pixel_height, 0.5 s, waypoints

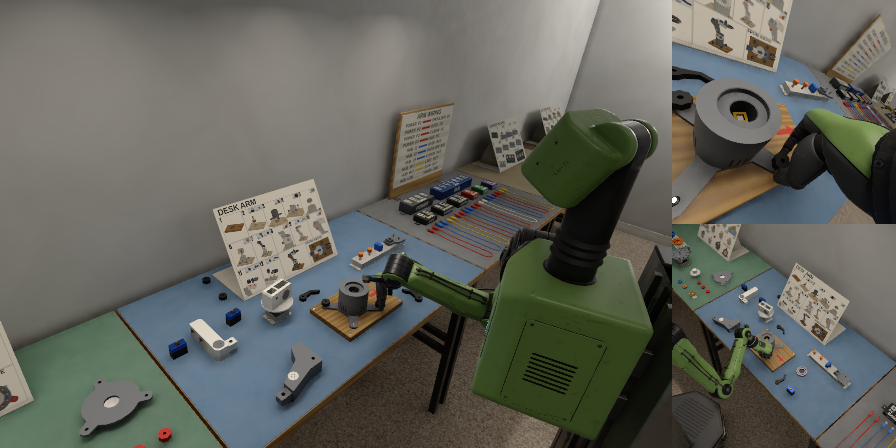R 183 785 998, 0 100 0, -1 0 100, 11, tips 13 28 125, 16 63 126, 6 45 69, -10 42 61. Base. Camera 826, 3 46 89, 100 -6 0

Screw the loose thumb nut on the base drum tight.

R379302041500501500506t495497500i507503500m500500499r500500499
